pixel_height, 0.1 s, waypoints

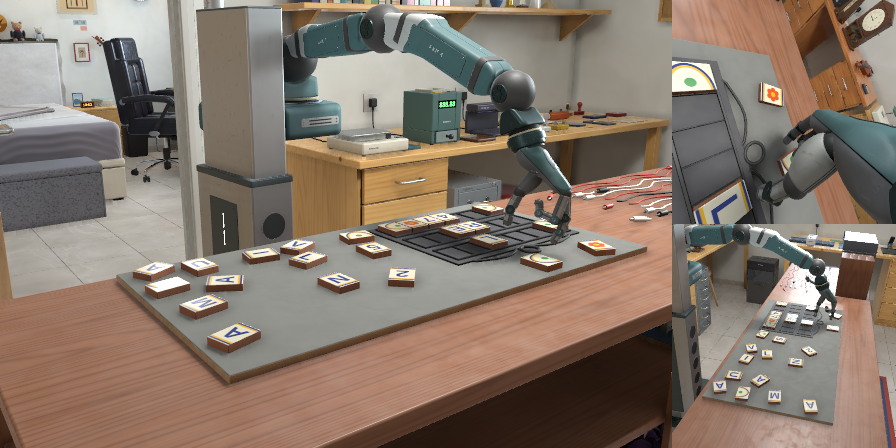R 340 323 1128, -32 95 -4, 83 26 -49, 48, tips 15 4 125, 15 89 125, 7 44 74. Base. Camera 384, 0 27 96, 100 1 0

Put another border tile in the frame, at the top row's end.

R538239051495531479499t500500500i500500500m500500500 B501500500
